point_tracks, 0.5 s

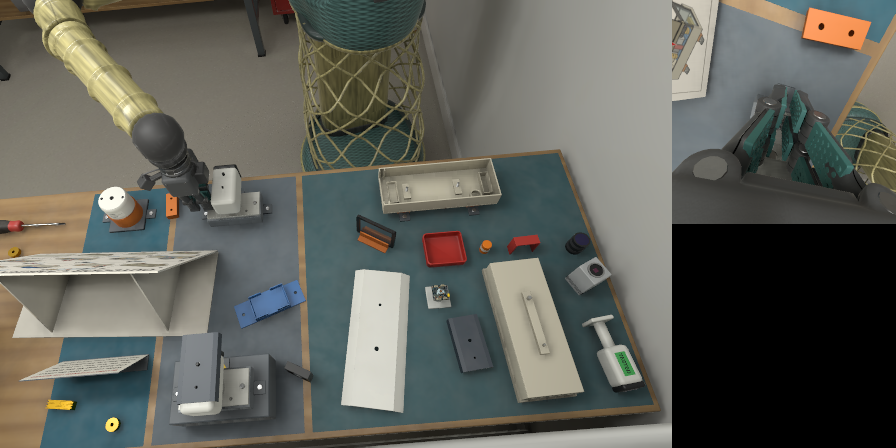R -308 -51 978, 4 45 89, -7 -89 45, 8. Camera 1741, -5 -46 -89
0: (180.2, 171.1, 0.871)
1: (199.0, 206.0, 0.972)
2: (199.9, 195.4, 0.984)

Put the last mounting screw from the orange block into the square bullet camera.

0: (181.0, 172.1, 0.875)
1: (199.9, 205.4, 0.977)
2: (200.5, 197.6, 0.986)
